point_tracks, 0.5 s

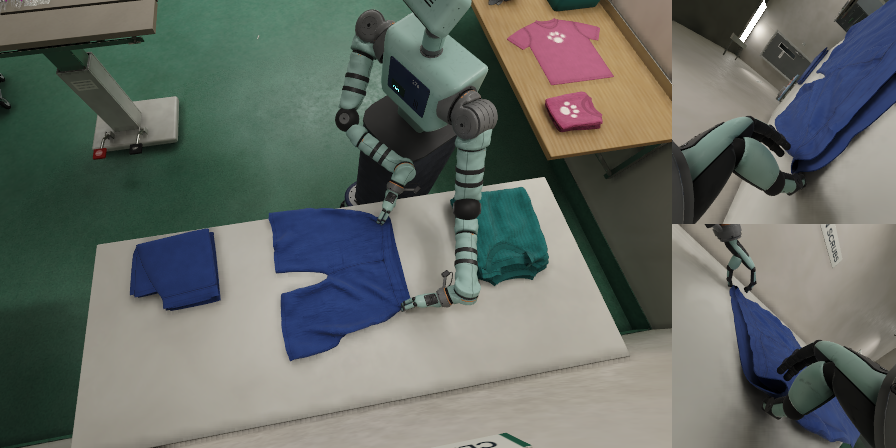R 185 -20 1216, -20 67 72, -46 58 -67, 35, tips 13 15 104, 18 63 105, 4 63 105. L 256 287 1091, -41 48 78, 88 -2 47, 36, tips 13 -15 105, 17 -63 105, 3 -63 105. Base. Camera 1147, 0 -37 -93
0: (392.5, 195.5, 1.129)
1: (384.7, 213.9, 1.234)
2: (379.7, 222.1, 1.197)
3: (0.013, 0.015, 0.104)
4: (0.018, 0.063, 0.105)
5: (0.004, 0.063, 0.105)
10: (430.1, 294.7, 0.997)
11: (414.1, 303.7, 1.104)
12: (401.9, 306.0, 1.078)
13: (0.013, -0.015, 0.105)
14: (0.017, -0.063, 0.105)
15: (0.003, -0.063, 0.105)
base: (0.000, 0.000, 0.000)

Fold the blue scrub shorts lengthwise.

0: (396.1, 189.9, 1.099)
1: (388.4, 209.7, 1.203)
2: (384.7, 218.4, 1.165)
3: (0.012, 0.015, 0.104)
10: (435.9, 291.2, 0.965)
11: (420.0, 301.0, 1.073)
12: (407.5, 304.4, 1.046)
